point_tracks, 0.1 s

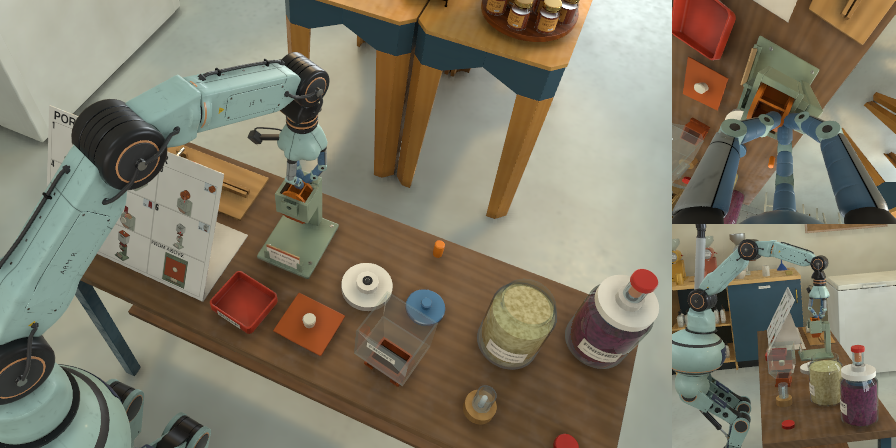R -68 -93 1296, -3 63 78, 48 -67 57, 2, tips 0 -12 147, 7 4 146, -5 4 146. Base. Camera 1203, 2 -58 -82
0: (301.2, 134.3, 1.203)
1: (299.0, 181.0, 1.290)
2: (304.4, 174.2, 1.302)
3: (0.000, -0.012, 0.147)
4: (0.007, 0.004, 0.146)
5: (-0.005, 0.004, 0.146)
base: (0.000, 0.000, 0.000)

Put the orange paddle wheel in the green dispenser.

0: (301.2, 134.4, 1.203)
1: (298.4, 181.8, 1.289)
2: (305.0, 173.5, 1.304)
3: (0.000, -0.015, 0.147)
4: (0.010, 0.006, 0.146)
5: (-0.008, 0.006, 0.146)
